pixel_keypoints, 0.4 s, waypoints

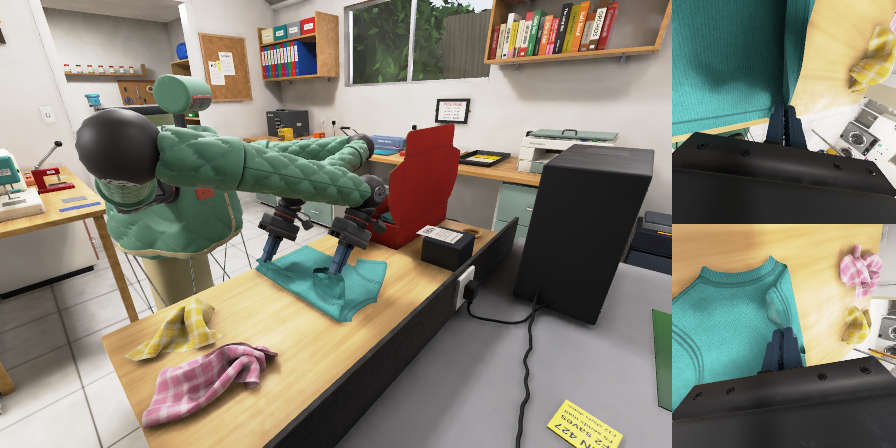R -1 113 750, -39 92 -6, -58 -30 -76, 4. L -198 99 876, -38 92 -6, -58 -29 -76, 4. Base. Camera 468, -2 -92 -39

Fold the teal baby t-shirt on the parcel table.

R526516553508580541503575535 L453499524429551508436556514 B500500500
